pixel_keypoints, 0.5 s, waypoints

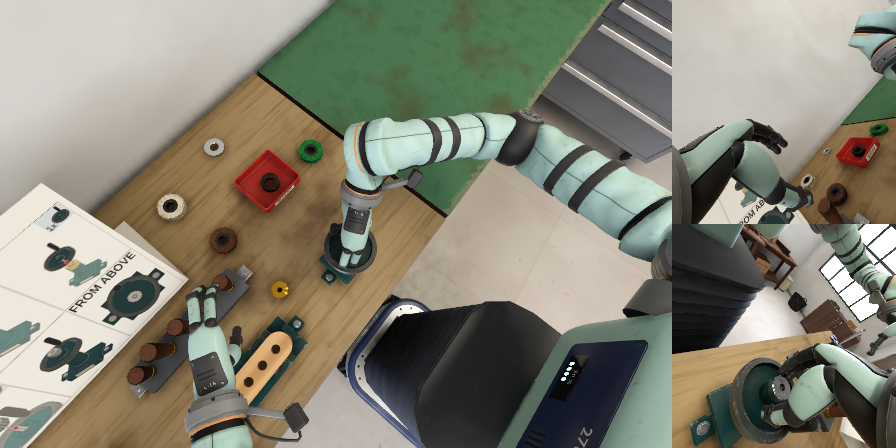R 30 37 613, -7 29 96, -25 92 -29, 43, tips 12 11 104, 18 66 105, 4 67 105. L -154 121 464, -13 -31 94, 37 87 34, 60, tips 12 -3 104, 18 -75 105, 3 -75 105. Base. Camera 710, 6 -29 -96

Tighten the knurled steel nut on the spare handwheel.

R524502498514506497516553501t500501500i500500500m500499500 L367726499402664501373593497t500500500i500499500m500500500 B500500500
